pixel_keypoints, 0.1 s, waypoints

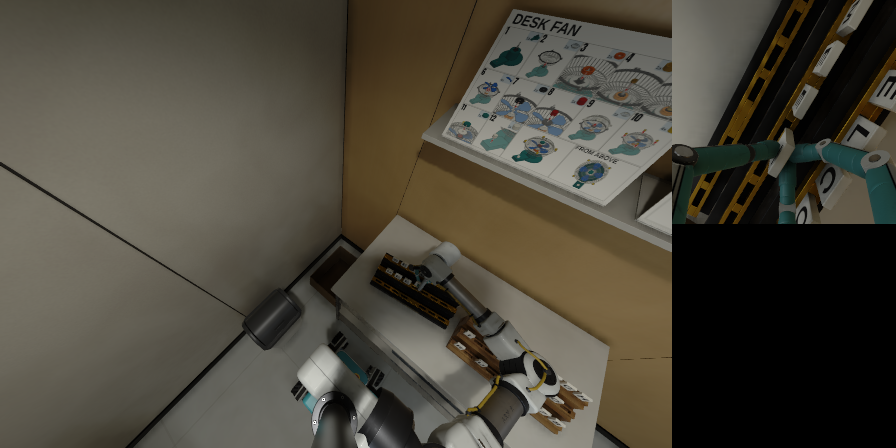R 381 271 1020, 1 56 83, 56 -69 46, 3, tips 0 -10 197, 4 6 197, -4 6 196. Base. Camera 1126, 0 -55 -83

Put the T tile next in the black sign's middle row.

R591572502579595494584580510t500528487i470479482m529479482 B500500500
